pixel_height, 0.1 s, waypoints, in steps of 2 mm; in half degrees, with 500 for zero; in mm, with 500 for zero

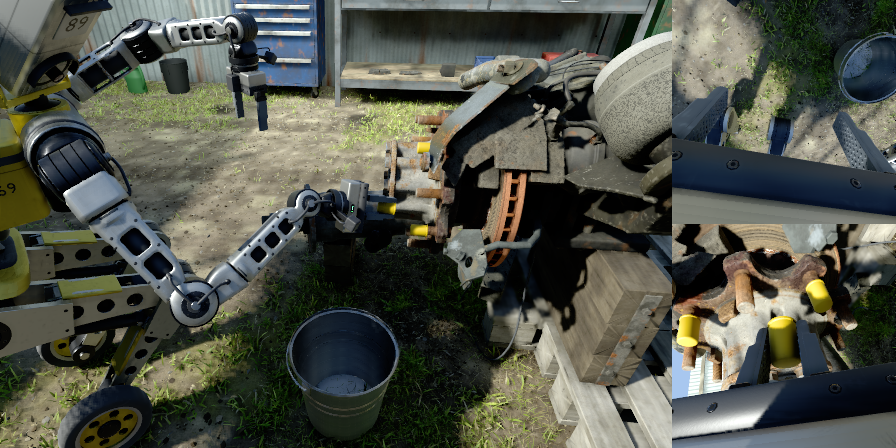R 122 496 807, 91 25 33, -13 93 -34, 26. L -215 355 1007, 0 100 0, 62 0 -78, 110. Camera 1096, 0 56 83, 100 0 0

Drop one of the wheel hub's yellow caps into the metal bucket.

R375235270493500519474 L250118371
